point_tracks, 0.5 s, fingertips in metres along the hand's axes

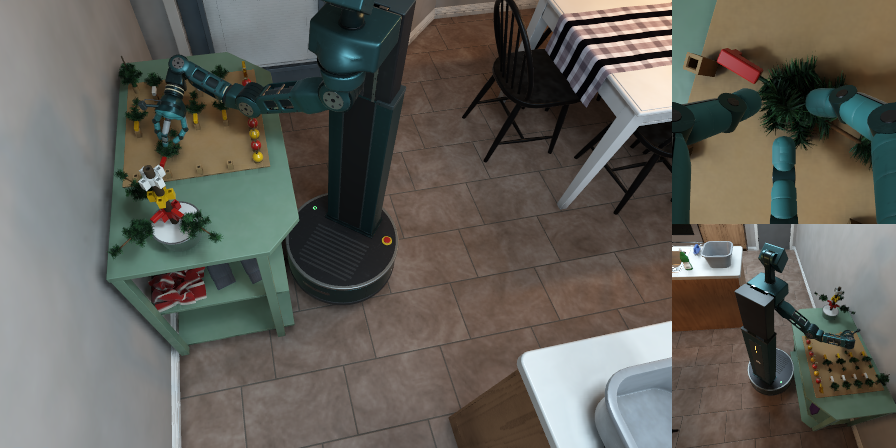R -577 -291 1527, -32 78 54, -7 -58 81, 37, tips 0 -27 152, 23 13 153, -23 13 153. Base. Camera 2048, 2 -53 -85
0: (170.6, 105.9, 1.462)
1: (164.5, 141.9, 1.504)
2: (168.5, 134.7, 1.550)
3 thumb: (0.000, -0.027, 0.152)
4 index: (0.023, 0.013, 0.153)
5 middle: (-0.023, 0.013, 0.153)
base: (0.000, 0.000, 0.000)

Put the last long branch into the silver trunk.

0: (169.8, 111.0, 1.472)
1: (163.7, 146.5, 1.514)
2: (167.6, 139.4, 1.560)
3 thumb: (0.000, -0.026, 0.152)
4 index: (0.022, 0.013, 0.153)
5 middle: (-0.022, 0.012, 0.153)
